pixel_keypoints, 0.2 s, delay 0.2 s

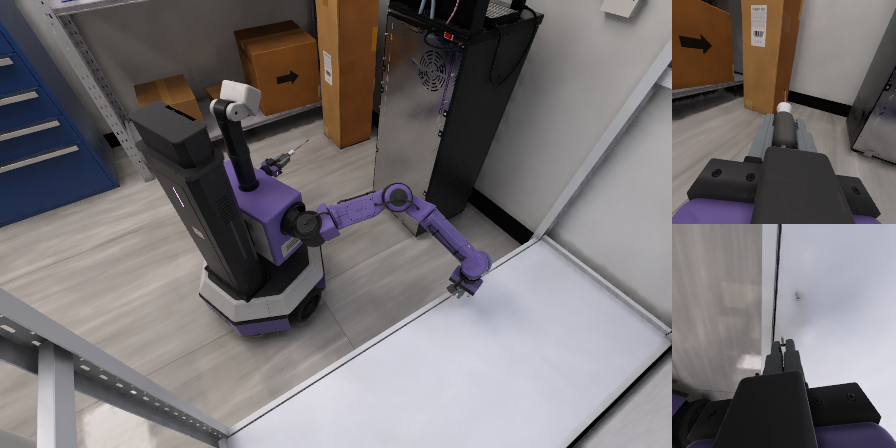R 456 258 1202, 1 63 77, 73 52 -44, 7. L -261 -338 1646, 60 -62 51, 80 47 -37, 29. Base. Camera 1312, -3 -65 -76

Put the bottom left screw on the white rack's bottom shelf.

R628592525618614520621618524 L432419500451402502446398498
